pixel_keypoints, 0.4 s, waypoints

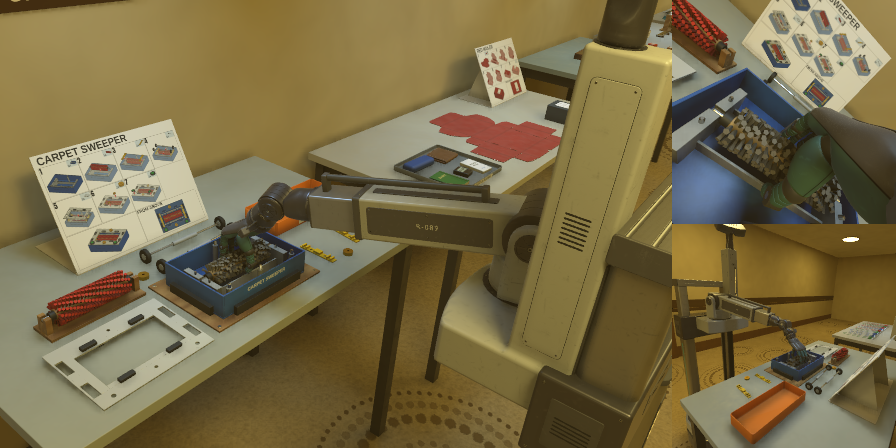R -245 92 1601, -8 88 47, -78 -35 52, 70, tips 15 5 122, 21 90 123, 4 91 123, -12 91 119, -28 91 103. Base. Camera 912, 8 -88 -48

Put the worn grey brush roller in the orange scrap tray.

R400490500410562503389546497t500510500i500489500m500490500r500489500l500500500 B500500500
